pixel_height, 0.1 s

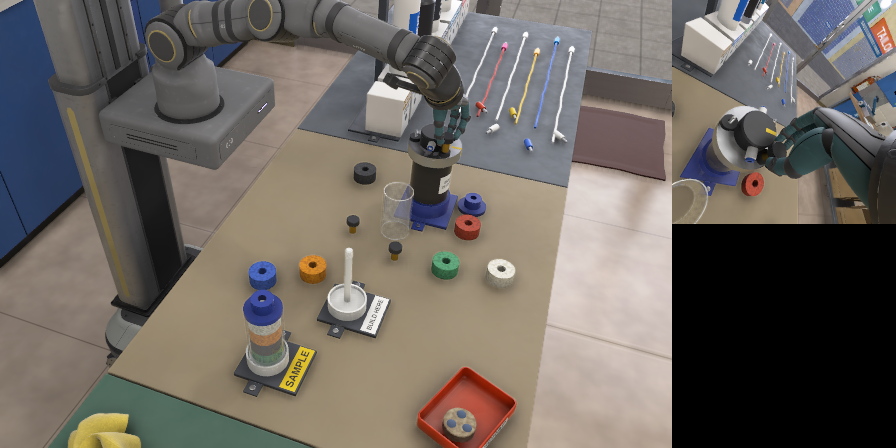R 210 628 961, 0 100 0, 68 0 73, 22, tips 13 22 104, 18 56 105, 3 56 105. Base. Camera 830, 1 66 75, 100 -1 0

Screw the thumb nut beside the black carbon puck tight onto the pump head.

R446134202500502500493t500502500i500498499m500495500 B500500500
